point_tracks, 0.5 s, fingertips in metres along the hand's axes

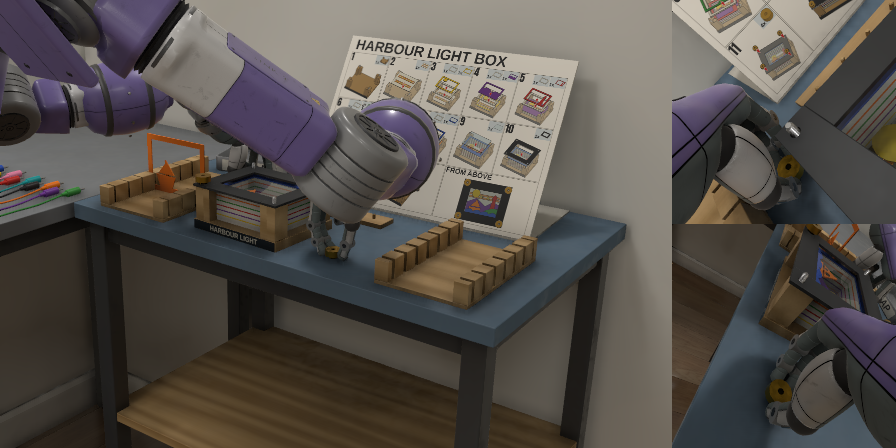R -2 36 1352, -2 94 33, -71 -25 66, 17, tips 15 30 124, 24 63 125, 7 61 124, -10 43 56. L -146 -54 1589, -2 94 34, -83 18 -54, 17, tips 15 -31 124, 24 -65 125, 6 -62 125, -10 -43 56. Base. Camera 503, 2 -94 -34
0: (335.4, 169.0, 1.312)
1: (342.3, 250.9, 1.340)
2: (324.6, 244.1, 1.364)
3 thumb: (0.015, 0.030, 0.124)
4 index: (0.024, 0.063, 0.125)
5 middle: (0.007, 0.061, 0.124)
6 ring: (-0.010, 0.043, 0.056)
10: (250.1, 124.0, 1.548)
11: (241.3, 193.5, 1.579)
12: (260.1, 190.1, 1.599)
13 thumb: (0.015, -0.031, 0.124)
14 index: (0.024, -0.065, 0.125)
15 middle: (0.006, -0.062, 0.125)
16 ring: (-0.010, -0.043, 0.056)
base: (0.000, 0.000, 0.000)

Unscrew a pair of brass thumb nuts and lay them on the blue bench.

0: (335.4, 168.9, 1.312)
1: (344.4, 251.6, 1.337)
2: (322.7, 243.3, 1.367)
3 thumb: (0.015, 0.026, 0.124)
4 index: (0.023, 0.069, 0.125)
5 middle: (0.007, 0.067, 0.125)
10: (250.2, 124.0, 1.547)
11: (239.4, 193.9, 1.576)
12: (262.2, 189.8, 1.600)
13 thumb: (0.014, -0.026, 0.124)
14 index: (0.024, -0.070, 0.125)
15 middle: (0.006, -0.067, 0.125)
